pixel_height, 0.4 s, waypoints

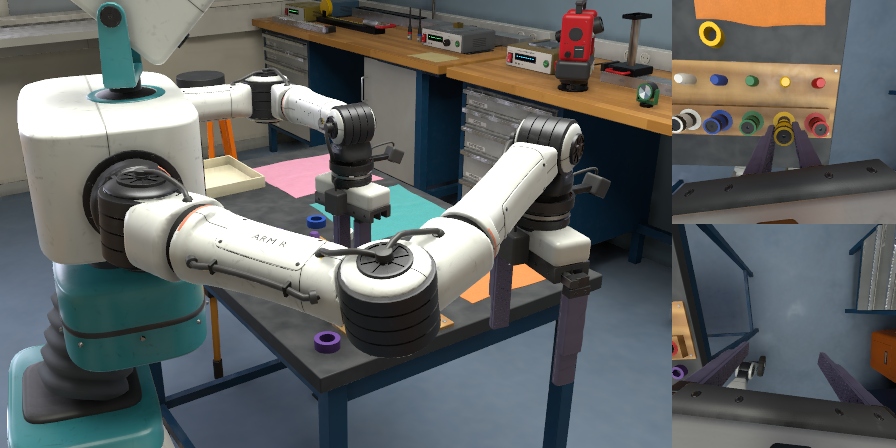R 232 513 829, 0 100 0, 35 0 -94, 128. L 17 576 1154, 0 100 0, 67 0 -74, 31. Base. Camera 628, -1 39 92, 100 2 0

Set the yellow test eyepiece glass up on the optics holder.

R529343115 L351279044500500500495 B500500500
